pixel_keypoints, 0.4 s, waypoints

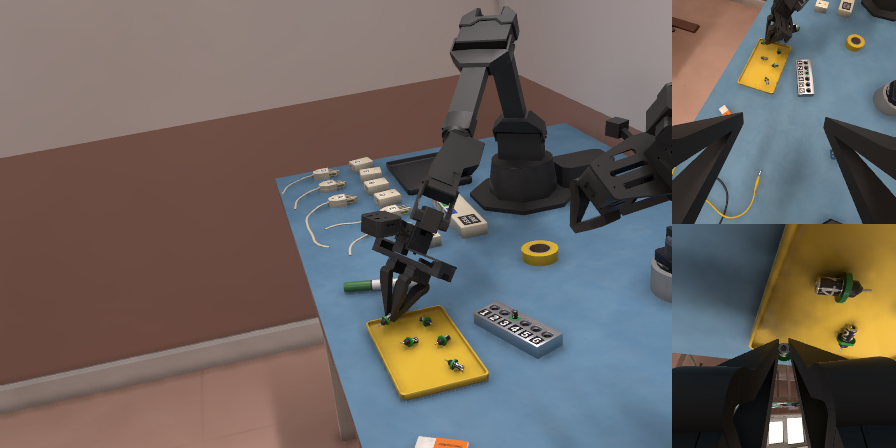R 85 136 1128, -37 93 2, 59 25 -77, 8. L 279 -7 763, -20 53 83, 88 -27 39, 66. Camera 614, -14 -91 -40

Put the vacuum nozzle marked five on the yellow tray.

R583532505545633509564647499 L832382499795472500735505500
